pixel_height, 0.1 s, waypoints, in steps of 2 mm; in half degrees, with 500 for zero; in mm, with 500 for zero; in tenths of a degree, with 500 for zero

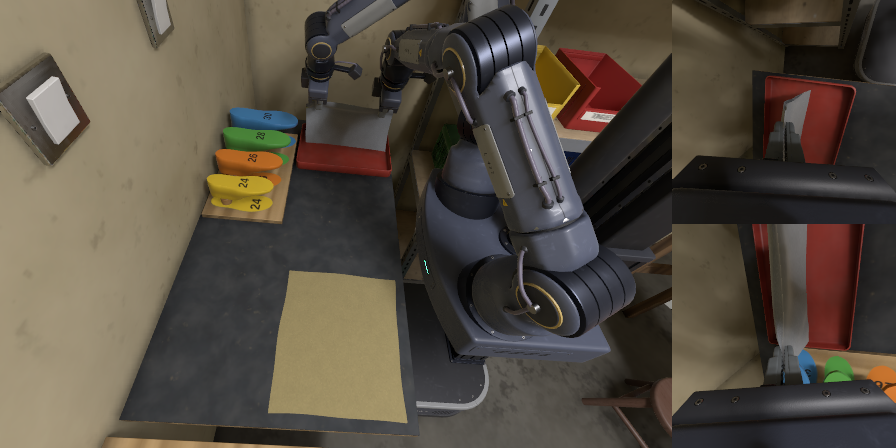R 0 484 807, 2 92 38, -3 38 -92, 2. L 180 486 800, 1 93 38, -3 38 -93, 2. Base. Camera 1414, 8 78 62, 100 -10 0

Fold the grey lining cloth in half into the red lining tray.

R319092463508500500498 L379100462508500500503 B501500500
